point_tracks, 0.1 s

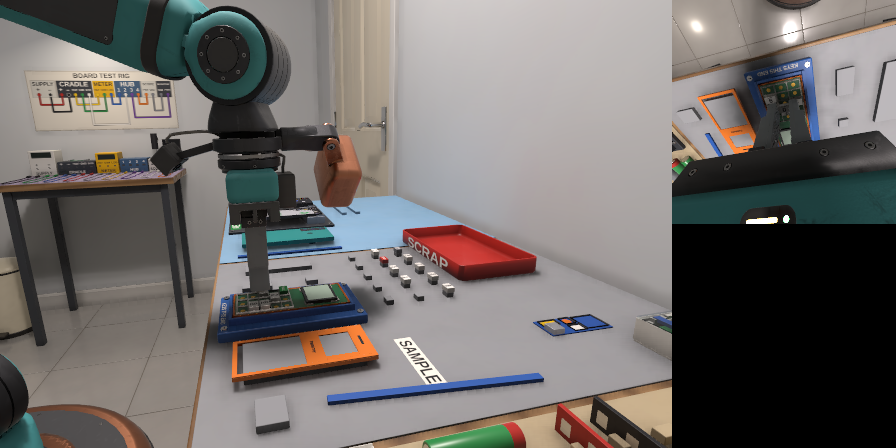R -86 58 439, 3 97 24, -23 -23 95, 14. Camera 211, -2 -97 -24
0: (249.1, 166.9, 0.410)
1: (258.8, 280.4, 0.423)
2: (257.3, 269.5, 0.456)

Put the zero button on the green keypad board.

0: (229.8, 170.6, 0.407)
1: (239.4, 284.5, 0.420)
2: (239.4, 273.8, 0.451)
